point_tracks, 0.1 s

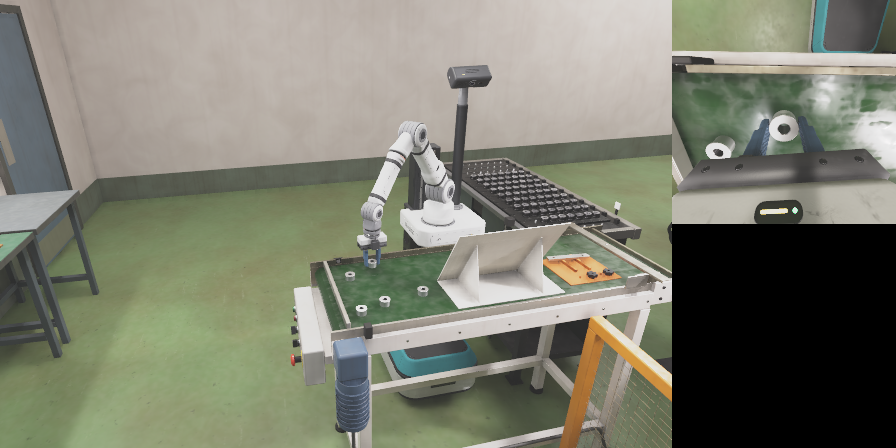R 148 157 1841, 3 92 40, 95 -15 26, 40. Base. Camera 932, -3 -91 -41
0: (371.0, 234.7, 1.792)
1: (364.2, 262.3, 1.833)
2: (377.8, 259.8, 1.848)
base: (0.000, 0.000, 0.000)

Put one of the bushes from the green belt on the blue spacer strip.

0: (375.2, 226.9, 1.782)
1: (369.7, 254.6, 1.824)
2: (380.4, 252.7, 1.836)
